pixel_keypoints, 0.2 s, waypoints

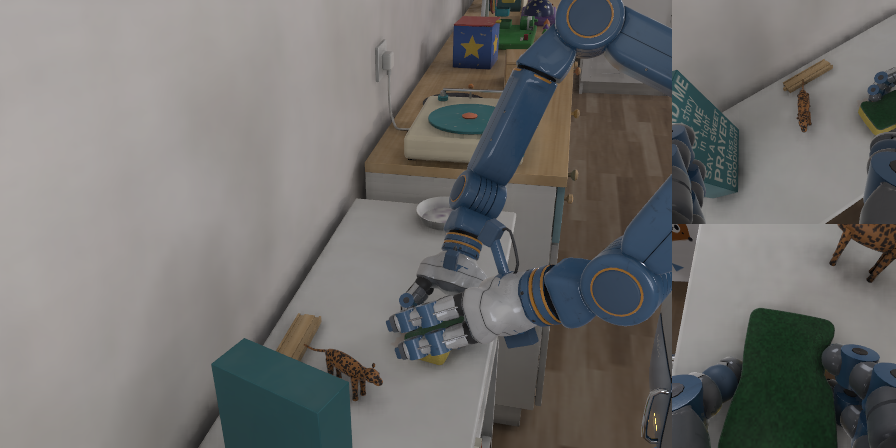R 154 157 1083, -33 92 -21, -91 -24 34, 49, tips 0 -36 116, 16 35 118, -15 36 118. L 126 105 805, -66 25 70, 68 -18 71, 115, tips 0 72 116, 15 -71 117, -15 -71 117. Camera 681, -5 -88 -47

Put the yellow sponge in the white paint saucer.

R637546494632663496598647491t500503499i500498499m499497499 L700608500
